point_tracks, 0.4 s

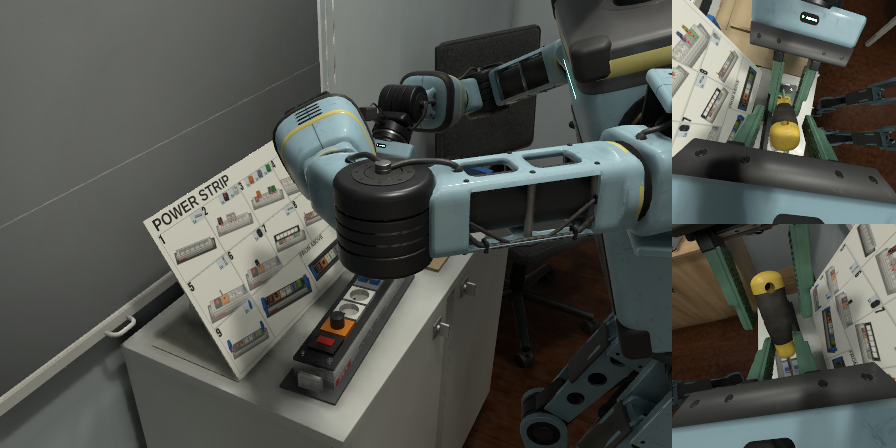R 48 -31 1103, -35 89 -28, -88 -22 41, 27. L 34 -48 1065, 29 44 85, 88 23 -41, 54. Base. Camera 753, -2 -86 -51
0: (386.0, 144.9, 1.136)
1: (375.4, 207.8, 1.093)
2: (350.7, 202.1, 1.112)
10: (334.3, 156.2, 0.962)
11: (375.5, 199.0, 1.049)
12: (335.5, 189.7, 1.080)
base: (0.000, 0.000, 0.000)

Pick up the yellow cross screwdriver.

0: (386.1, 144.7, 1.136)
1: (368.4, 205.9, 1.099)
2: (357.7, 203.4, 1.107)
10: (335.7, 157.0, 0.965)
11: (365.2, 197.5, 1.060)
12: (346.8, 193.1, 1.074)
